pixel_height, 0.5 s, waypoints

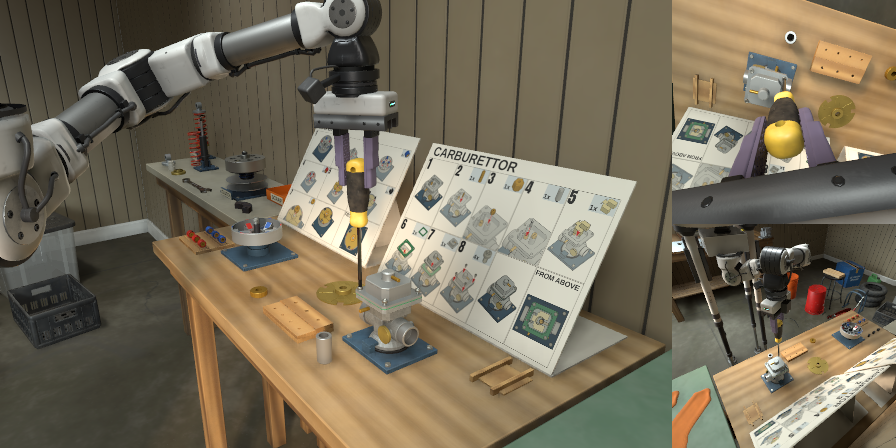R 26 185 767, 1 100 1, -87 1 50, 31. Base. Camera 462, -1 32 95, 100 3 0

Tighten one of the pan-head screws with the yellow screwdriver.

R356177276501624502491
